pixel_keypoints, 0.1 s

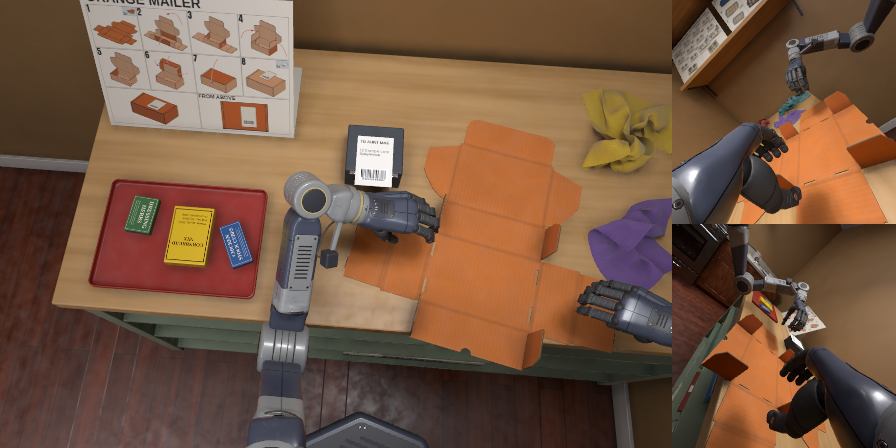R 465 163 952, -25 4 97, -86 -46 -21, 52, tips 15 14 124, 21 80 125, 4 80 125, -12 81 122, -28 83 109. L 140 25 1004, 41 34 85, -91 10 40, 52, tips 15 -13 124, 21 -80 125, 4 -80 125, -12 -81 122, -27 -83 109. Base. Camera 1941, 1 -35 -94

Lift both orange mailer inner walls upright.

R836630516784632512760606507t500500500i500500500m500500500r500500500l500500500 L521477520531514517568507509t500500500i500499500r500500500l500500500 B500500500
